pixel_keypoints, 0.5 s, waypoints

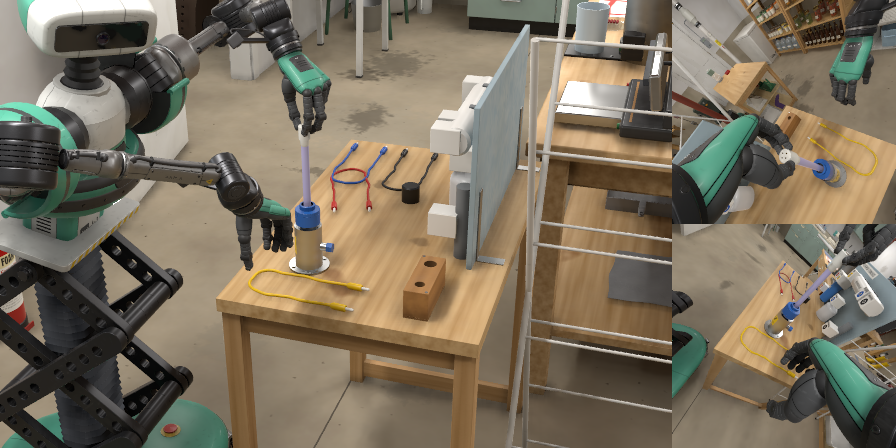R -136 52 1724, 2 89 46, 44 -42 80, 59, tips 15 10 124, 21 84 125, 4 84 125, -12 85 122, -27 84 111. L -63 -188 1857, 2 88 47, -66 -34 67, 14, tips 15 -33 124, 23 -62 125, 6 -62 125, -10 -43 56, -22 -42 51. Base. Camera 1760, -2 -89 -46

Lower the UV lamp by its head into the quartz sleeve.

R419451500413556501433528499t500500500i500500500m500500500r500500500l499504499 L467334523466417520473422525t501480493i499512496m500512495r500500500l501500501 B500500500
